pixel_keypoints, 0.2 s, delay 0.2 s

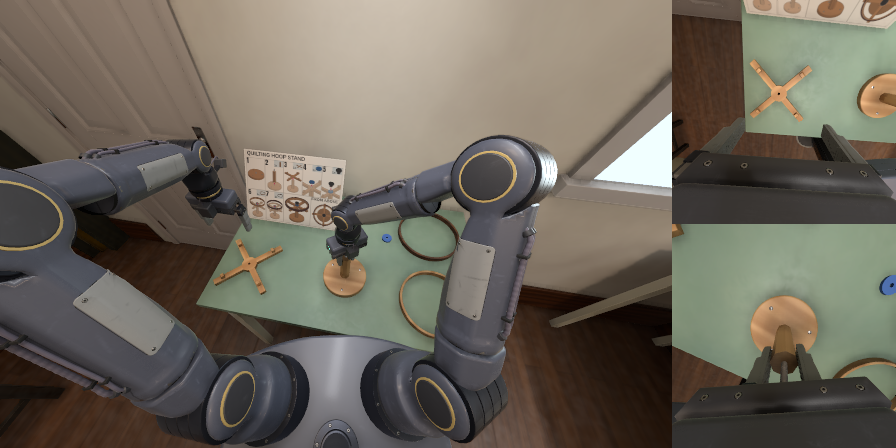R 31 111 717, 0 61 79, 90 -33 26, 34. L -307 -1 639, 0 62 79, 98 14 -11, 110. Base. Camera 764, 0 -62 -79

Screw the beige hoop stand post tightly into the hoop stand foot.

R510520498503546518515556478 L374452500 B500500500
